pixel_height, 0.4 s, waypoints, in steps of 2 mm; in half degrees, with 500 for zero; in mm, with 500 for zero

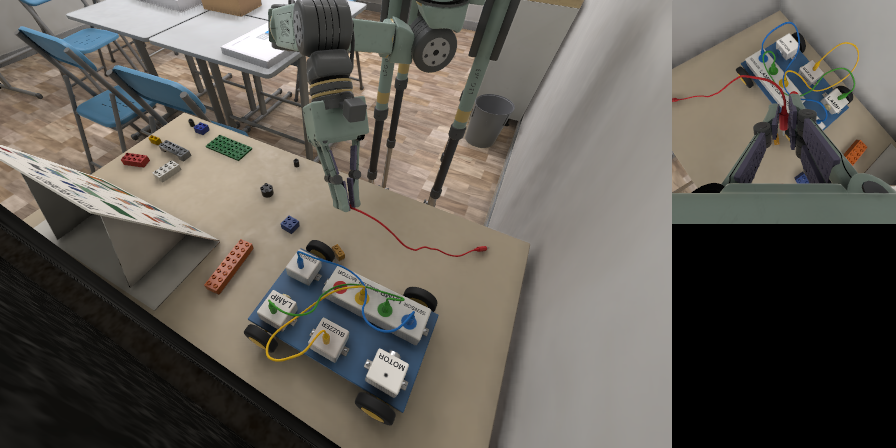R 18 368 340, 15 79 -59, -92 -10 -37, 11. Camera 1357, 0 79 61, 100 0 0

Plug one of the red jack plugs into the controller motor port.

R342258467482522487498
